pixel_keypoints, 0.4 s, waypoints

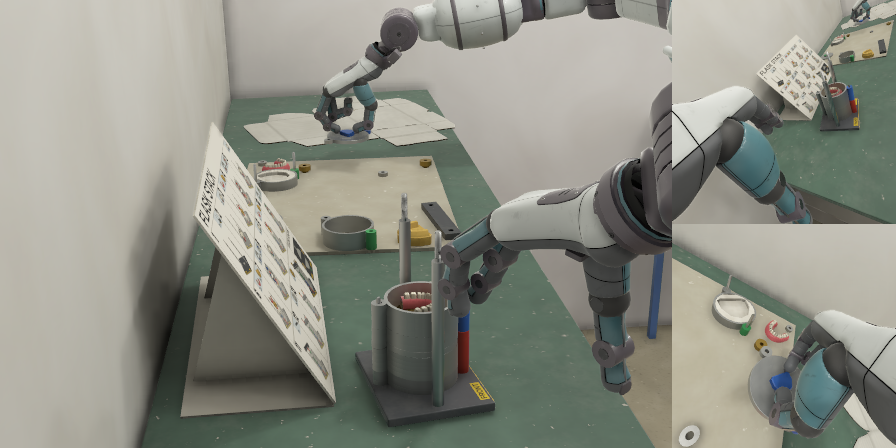R 23 -202 2010, 3 93 37, -99 -3 14, 13, tips 25 33 134, 26 79 136, 9 55 79. L 168 87 751, 0 83 56, 70 40 -60, 119, tips 22 14 152, 30 -130 154, 6 -130 154. Base. Camera 620, -4 -93 -36

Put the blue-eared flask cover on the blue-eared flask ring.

R510244457516328458507328458t500513494i502488494m500500500 L722474499 B500500500
